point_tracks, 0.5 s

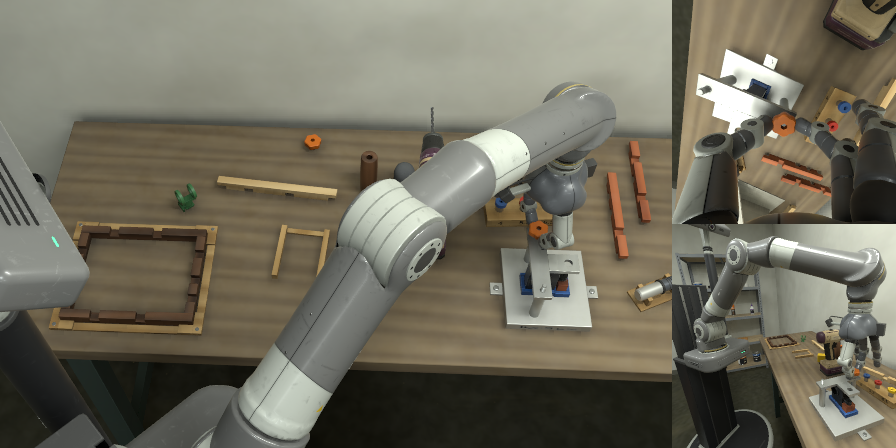R 345 5 1411, 0 57 82, -32 -78 54, 27, tips 0 -26 175, 30 96 176, 0 24 177, -30 96 176. Base. Camera 1282, -1 -57 -82
0: (553.3, 182.8, 1.312)
1: (544.7, 236.8, 1.398)
2: (532.2, 215.4, 1.423)
3: (0.000, -0.026, 0.175)
4: (0.030, 0.096, 0.176)
5: (0.000, 0.024, 0.177)
6: (-0.030, 0.096, 0.176)
base: (0.000, 0.000, 0.000)

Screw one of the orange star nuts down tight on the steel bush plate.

0: (553.5, 182.4, 1.310)
1: (536.3, 232.5, 1.401)
2: (540.9, 218.7, 1.417)
3: (0.000, -0.004, 0.167)
4: (0.030, 0.094, 0.176)
5: (0.000, -0.010, 0.163)
6: (-0.030, 0.095, 0.176)
